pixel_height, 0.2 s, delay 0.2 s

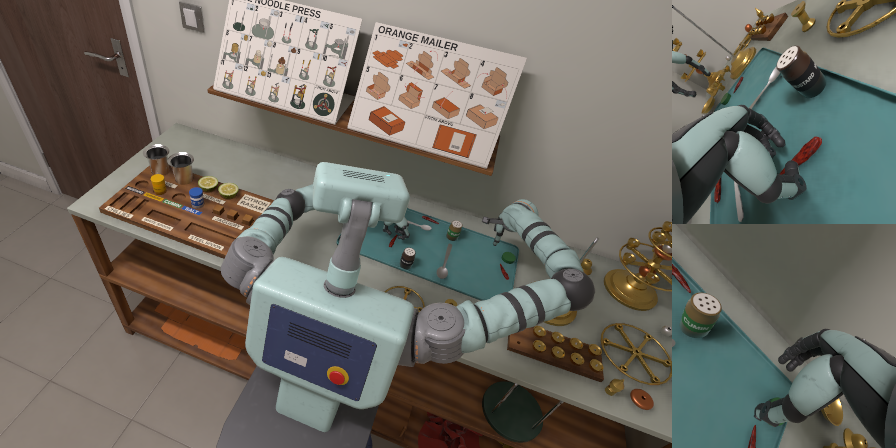R 599 949 955, 0 100 0, 36 0 93, 53, tips 12 7 104, 18 72 106, 3 72 105. L 291 1032 1001, 0 100 0, -89 0 45, 11, tips 14 -22 91, 15 -57 91, 5 -36 63. Base. Camera 1056, 7 70 71, 100 -9 0

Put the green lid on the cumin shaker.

R496234107500500500501t500500500m500500500 L392240002500499500494t500495500i500504501m500500500 B500500500
